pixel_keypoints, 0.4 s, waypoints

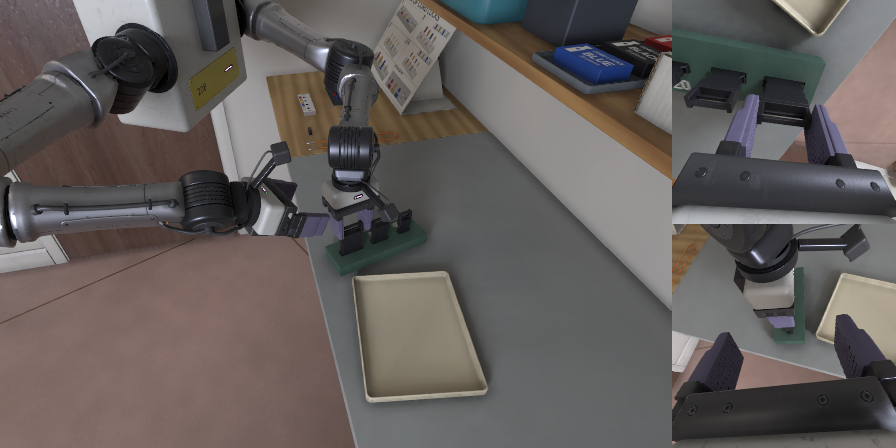R -56 -27 715, 74 2 67, 56 54 -63, 94. L 29 1 828, 2 76 65, -89 31 -33, 49. Camera 642, -2 -75 -66

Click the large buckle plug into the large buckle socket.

R403469499 L514419494500503497527489493
